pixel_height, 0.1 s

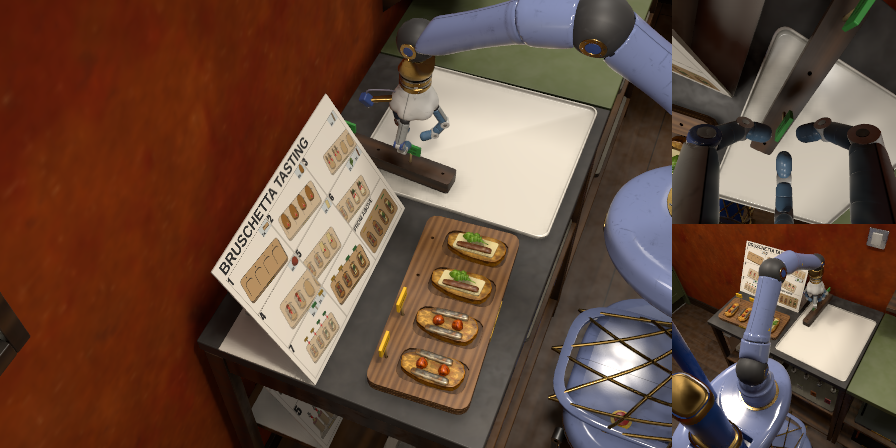R 64 1207 1155, -4 100 2, 47 0 88, 30, tips 0 -23 133, 20 12 133, -19 11 132. Base. Camera 1309, -6 78 62, 100 7 0

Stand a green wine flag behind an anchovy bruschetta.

R411143088500500500501t500500500i500500500m500500500
